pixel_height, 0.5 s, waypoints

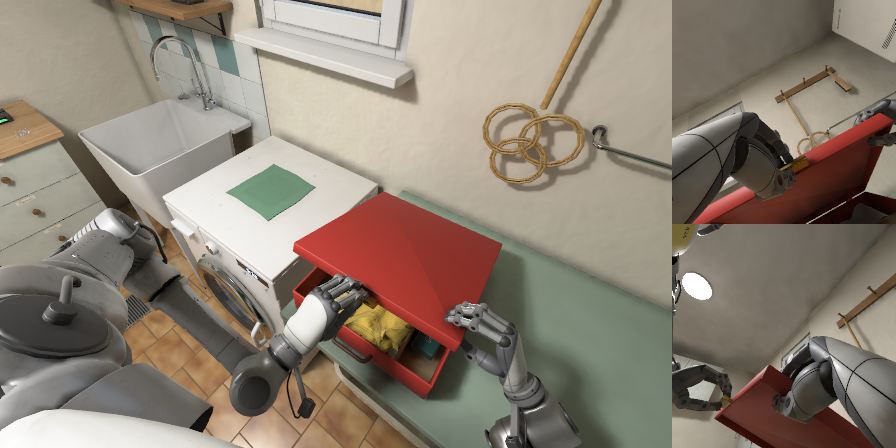R 213 538 264, -80 6 60, 14 -95 28, 10, tips 17 38 133, 24 64 135, 7 65 135, -12 65 132. L 43 527 311, 71 35 61, -22 93 -28, 9, tips 17 -39 133, 24 -63 134, 7 -65 134, -11 -64 132. Base. Head 26 46. Camera 762, 0 72 70, 100 0 0

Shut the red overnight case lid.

R450323223498499498490t508521493i499488496m500494498r500497499 L358296234506500494499t500499500i500500500m500500500r500500500 B500500500
